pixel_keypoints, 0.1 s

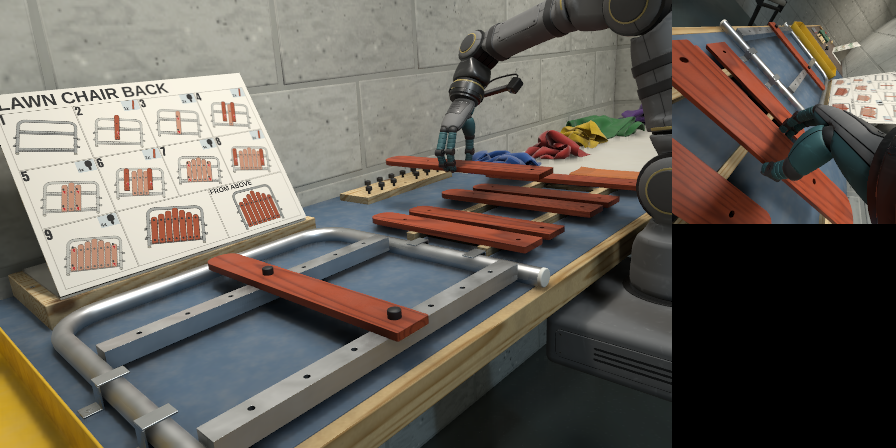R 229 -115 1006, 13 94 30, -73 30 -61, 45, tips 13 10 104, 20 68 105, 6 68 105. Base. Camera 289, -10 -96 -27

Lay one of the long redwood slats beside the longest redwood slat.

R589316455603413453586423461t500514498i499493499m500492498 B500500500
